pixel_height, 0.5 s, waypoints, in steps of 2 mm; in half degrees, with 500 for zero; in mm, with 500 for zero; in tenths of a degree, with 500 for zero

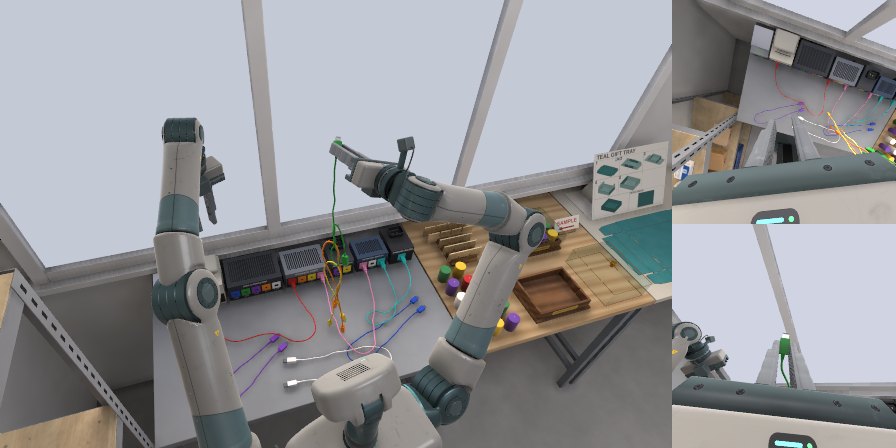R 27 568 804, -55 18 82, 80 42 44, 17. L -305 776 773, 0 100 0, 73 0 68, 30. Base. Camera 1348, 2 71 71, 100 -3 0

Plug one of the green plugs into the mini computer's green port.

R338102449530495492483 L204221286 B500500500
